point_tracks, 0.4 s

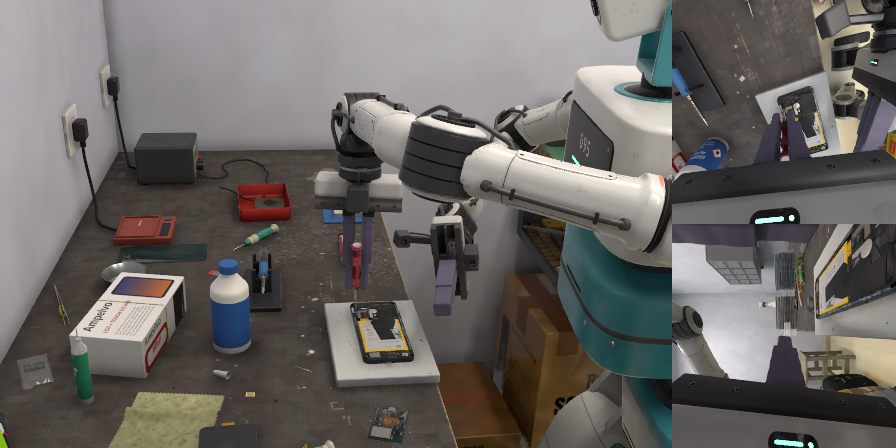R 153 117 1122, -20 44 -87, 16 89 42, 0. L 32 87 1210, -2 95 30, 100 5 -8, 11. Base. Camera 646, 1 -91 -41
0: (447.9, 263.6, 1.227)
1: (441.2, 298.6, 1.118)
2: (442.6, 310.5, 1.126)
10: (358.0, 204.6, 1.174)
11: (365.9, 279.6, 1.209)
12: (345.7, 278.5, 1.212)
base: (0.000, 0.000, 0.000)

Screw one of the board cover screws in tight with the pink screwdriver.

0: (448.1, 263.5, 1.227)
1: (441.4, 298.3, 1.118)
2: (442.8, 310.5, 1.126)
10: (358.2, 208.3, 1.177)
11: (362.4, 282.7, 1.212)
12: (349.5, 282.1, 1.213)
